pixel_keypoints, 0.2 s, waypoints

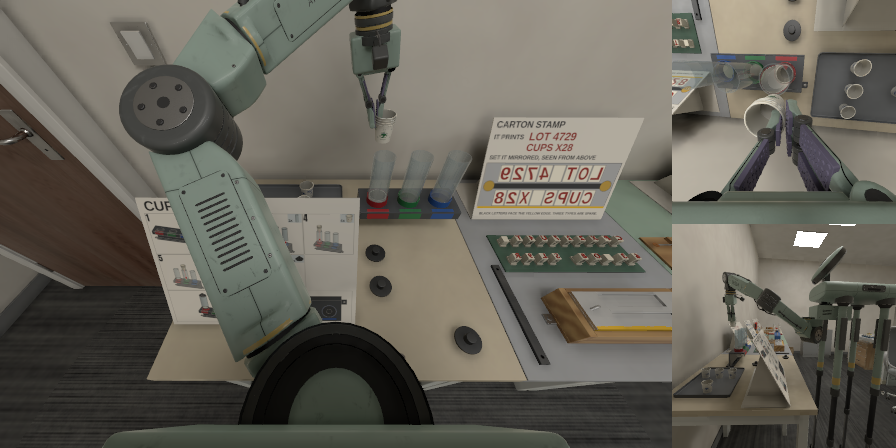R 87 -240 498, 15 63 76, -99 11 10, 4. Base. Head 0 50. Camera 554, 0 -64 -77

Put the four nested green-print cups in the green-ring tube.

R567239459566339469558341467 B500501500 E502499
